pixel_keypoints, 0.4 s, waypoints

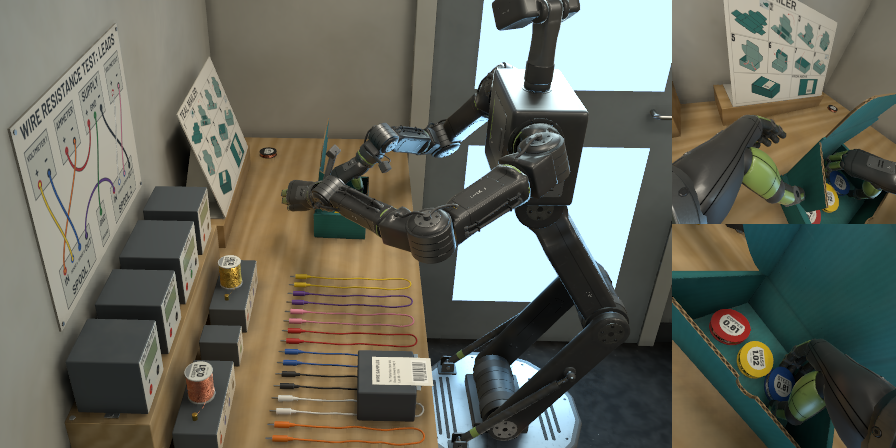R 23 -59 2062, -3 79 61, -98 9 -17, 48, tips 14 14 124, 21 77 125, 3 78 126, -13 71 122, -28 73 109. L -63 -73 1864, 24 13 96, 95 16 -26, 79, tips 14 1 124, 21 -93 126, 4 -93 126, -13 -94 122, -27 -94 107. Base. Camera 1051, 0 -85 -53

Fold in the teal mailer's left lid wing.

R509420503517471503498474504t503533492i500483497m501488497r500500500l500500500 L467434515495450515464444513t500492501i500504500m500508500r500507500l500508502 B500500500
